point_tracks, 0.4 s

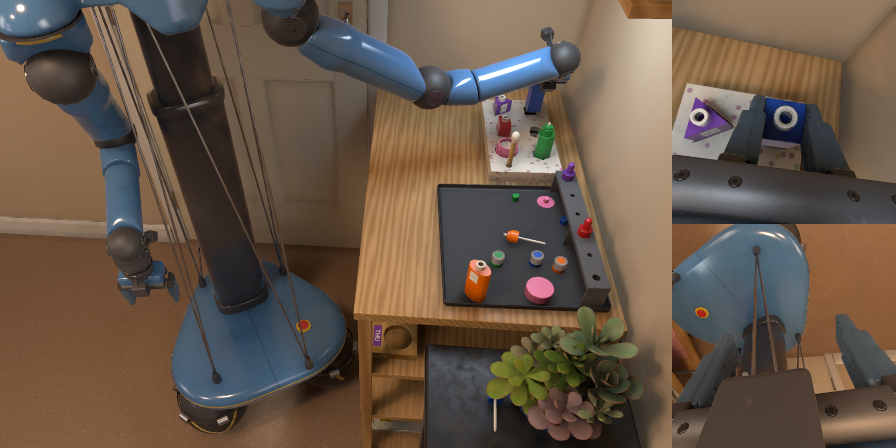R -439 175 1375, 1 59 81, -100 5 -3, 94. L 547 -385 1531, 11 -2 99, 99 4 -11, 35. Base. Camera 1821, -5 -69 -72
0: (139.1, 269.4, 1.278)
1: (177.1, 293.9, 1.377)
2: (129.6, 296.6, 1.374)
10: (550.3, 68.8, 1.412)
11: (548.9, 79.8, 1.528)
12: (527.7, 79.6, 1.534)
base: (0.000, 0.000, 0.000)

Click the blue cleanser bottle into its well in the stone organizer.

0: (139.1, 269.6, 1.278)
1: (177.1, 294.1, 1.377)
2: (129.6, 296.8, 1.374)
10: (547.5, 75.6, 1.426)
11: (544.6, 86.1, 1.543)
12: (527.6, 85.8, 1.548)
